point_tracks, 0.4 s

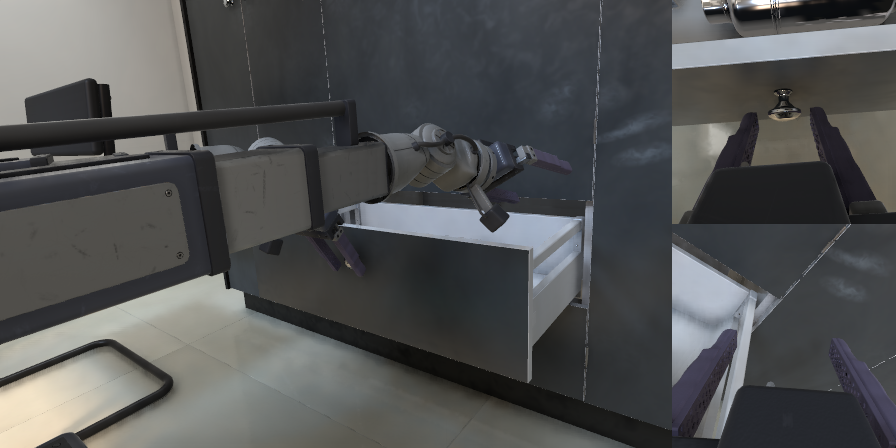R 302 -62 688, 82 9 57, 54 -43 -72, 80. L 18 72 781, 45 66 60, 74 9 -66, 44. Camera 357, -9 -97 -24
0: (484.8, 169.9, 0.620)
1: (508.2, 197.8, 0.724)
2: (565.0, 164.9, 0.652)
10: (312.0, 218.4, 0.708)
11: (360.3, 267.9, 0.760)
12: (331.8, 262.1, 0.802)

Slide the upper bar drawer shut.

0: (484.3, 169.7, 0.621)
1: (507.7, 197.5, 0.724)
2: (564.5, 164.8, 0.653)
10: (320.1, 215.2, 0.721)
11: (366.9, 264.3, 0.772)
12: (338.6, 258.7, 0.814)
